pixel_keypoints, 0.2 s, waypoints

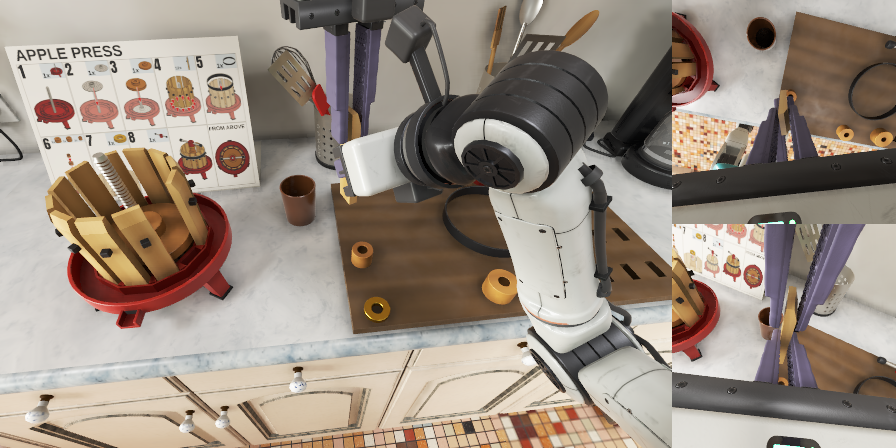R 19 -79 422, -35 -8 93, 89 -33 31, 11. L 17 -118 383, 0 69 73, 89 -33 31, 17. Base. Head 1 46. Camera 456, 0 -69 -72

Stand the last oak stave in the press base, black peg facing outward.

R559396500495421491530405508 L517184500520352493505359507 B500500500 E500499
